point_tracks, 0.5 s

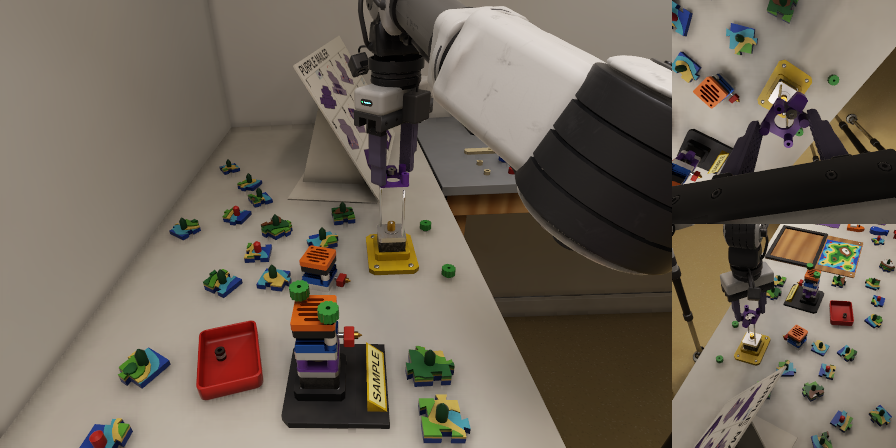R 82 -79 583, 4 86 51, 71 -39 59, 53. Base. Camera 386, -5 -86 -51
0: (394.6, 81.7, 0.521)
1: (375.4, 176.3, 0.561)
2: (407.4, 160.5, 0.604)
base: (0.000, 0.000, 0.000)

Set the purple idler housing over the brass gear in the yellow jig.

0: (394.3, 88.4, 0.526)
1: (377.6, 180.7, 0.569)
2: (405.3, 166.7, 0.606)
